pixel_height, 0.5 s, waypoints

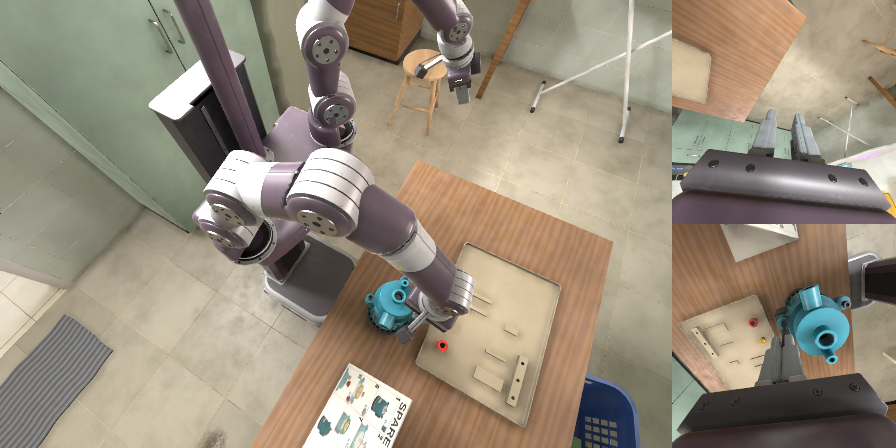R 174 722 124, 0 100 0, -79 0 62, 5. L 326 583 676, 43 90 9, 14 -16 98, 24. Base. Camera 1004, -3 89 45, 100 3 0

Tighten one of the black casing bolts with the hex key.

R420314273500500500495 L463093420 B500500500
